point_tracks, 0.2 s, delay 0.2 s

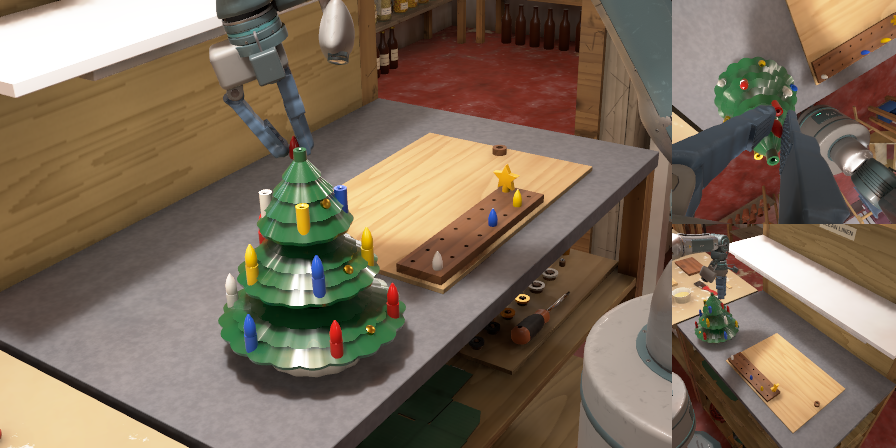R -45 -98 1154, 32 83 47, 94 -34 -3, 13. Camera 690, -6 -89 -45
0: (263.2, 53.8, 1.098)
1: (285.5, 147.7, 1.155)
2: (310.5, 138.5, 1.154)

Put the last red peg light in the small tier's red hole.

0: (268.8, 57.2, 1.107)
1: (292.0, 149.8, 1.163)
2: (314.1, 141.6, 1.162)
